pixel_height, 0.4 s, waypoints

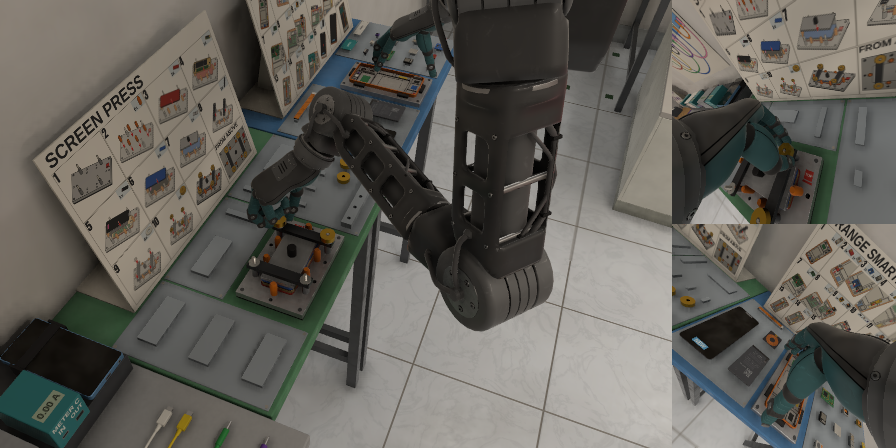R 159 710 1112, 0 100 0, -98 0 21, 96, tips 15 -12 123, 21 106 124, 4 106 125, -13 107 122. L -84 743 705, 1 100 1, 93 -1 38, 19, tips 14 -29 124, 22 -62 126, 10 -64 125, -10 -41 59. Base. Camera 801, 1 73 68, 100 -2 0

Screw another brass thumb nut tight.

R405068091t500500500i500500500r500500500 L278217058500500500516t500507500i501490499m499494500r500500506 B500500500
